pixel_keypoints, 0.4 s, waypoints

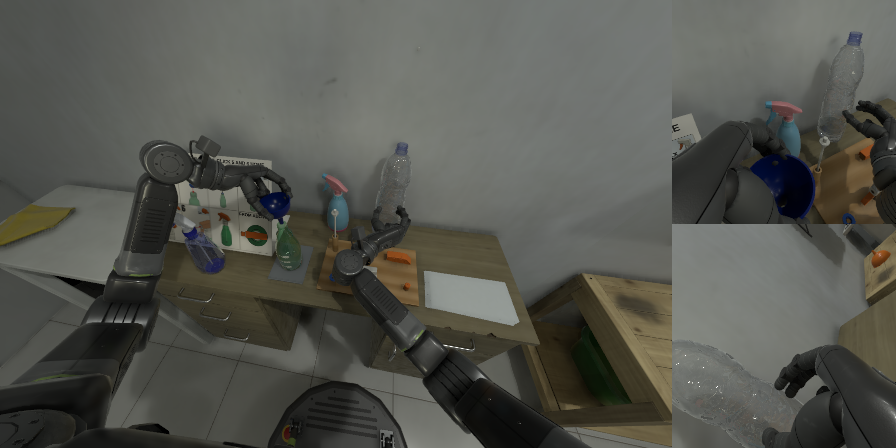R 154 -38 648, 12 -73 67, 99 9 -9, 40, tips 15 19 124, 24 74 125, 6 74 125, -10 40 66, -22 40 59. L -138 -47 533, 55 70 45, -37 69 -62, 63, tips 15 -7 125, 23 -84 125, 6 -87 125, -10 -42 56, -22 -42 51. Base. Head 7 44. Camera 610, -1 -68 -73

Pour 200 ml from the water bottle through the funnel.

R554528500543478499561480500t500500500i500500500m500499500l500500500 L413427537439500559452473537t499488499i499506500m500506500r500500500l500500500
